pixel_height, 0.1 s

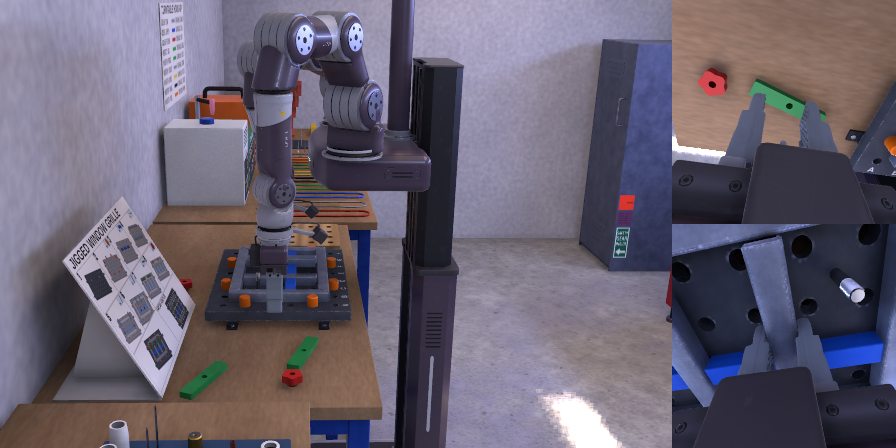R -135 631 1755, 0 100 0, -4 0 100, 25. L -110 566 1336, 0 100 0, -4 0 100, 35. Base. Camera 692, 0 29 96, 100 -2 0

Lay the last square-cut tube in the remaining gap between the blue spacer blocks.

R277260057500500500475 L274301126 B500500500
